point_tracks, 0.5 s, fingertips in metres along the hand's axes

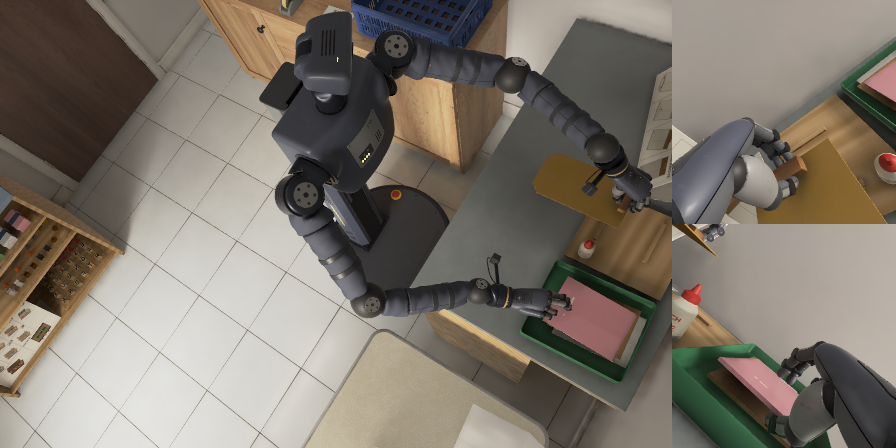R 607 224 1512, 80 35 49, 56 -14 -82, 45, tips 15 17 124, 24 77 125, 6 76 125, -10 42 60, -22 40 55. L 766 -55 1453, 25 36 90, -80 -45 40, 15, tips 15 -32 124, 24 -62 125, 6 -62 125, -10 -43 56, -22 -41 51. Base. Camera 2454, -25 -35 -90
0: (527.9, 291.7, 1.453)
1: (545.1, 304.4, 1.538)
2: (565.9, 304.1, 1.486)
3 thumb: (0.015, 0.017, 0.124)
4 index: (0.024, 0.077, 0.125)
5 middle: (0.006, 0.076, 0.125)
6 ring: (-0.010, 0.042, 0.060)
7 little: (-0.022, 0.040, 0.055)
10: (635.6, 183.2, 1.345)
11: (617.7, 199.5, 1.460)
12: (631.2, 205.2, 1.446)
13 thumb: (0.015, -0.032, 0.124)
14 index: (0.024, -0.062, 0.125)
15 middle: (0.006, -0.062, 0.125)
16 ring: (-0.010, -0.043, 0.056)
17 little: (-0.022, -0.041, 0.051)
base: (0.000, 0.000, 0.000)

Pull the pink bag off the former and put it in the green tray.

0: (527.5, 290.4, 1.444)
1: (544.6, 303.3, 1.530)
2: (566.0, 302.9, 1.476)
3 thumb: (0.015, 0.016, 0.124)
4 index: (0.024, 0.078, 0.125)
5 middle: (0.006, 0.077, 0.125)
6 ring: (-0.010, 0.041, 0.065)
7 little: (-0.021, 0.039, 0.058)
10: (635.6, 183.0, 1.345)
11: (620.5, 200.5, 1.457)
12: (628.3, 203.8, 1.449)
13 thumb: (0.017, -0.048, 0.119)
14 index: (0.022, -0.055, 0.123)
15 middle: (0.006, -0.056, 0.122)
17 little: (-0.021, -0.040, 0.052)
